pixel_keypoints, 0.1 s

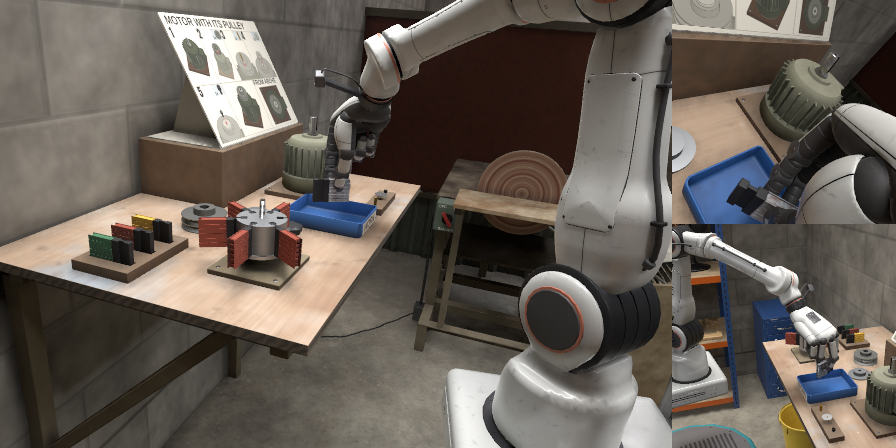R 3 -93 1046, -17 93 33, -20 -36 91, 6, tips 21 52 176, 34 78 179, 9 79 177, -14 61 79, -31 59 72. Base. Camera 1185, 8 -93 -35

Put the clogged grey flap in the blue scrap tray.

R511349501501436504499432499t505532487i495483493m499486493r499500499l501500500 B500500500
